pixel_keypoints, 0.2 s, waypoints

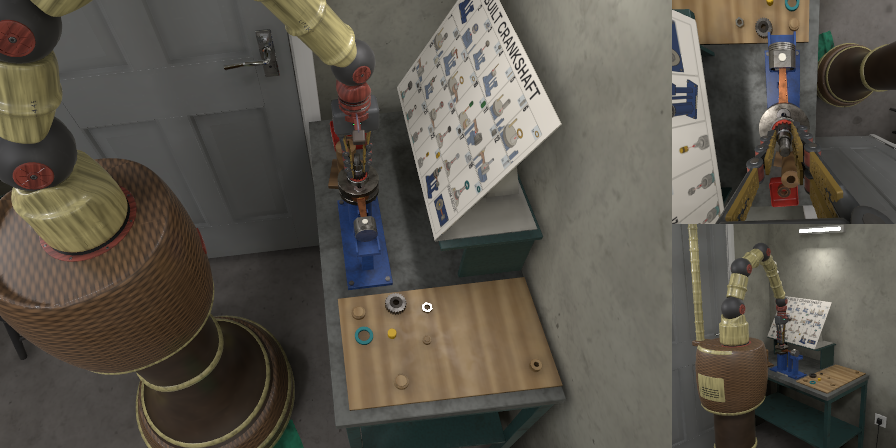R 49 -135 1143, 7 57 82, -99 13 -1, 24. Base. Camera 1096, -7 -57 -82

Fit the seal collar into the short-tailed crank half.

R519352500537407500504414500 B500500500
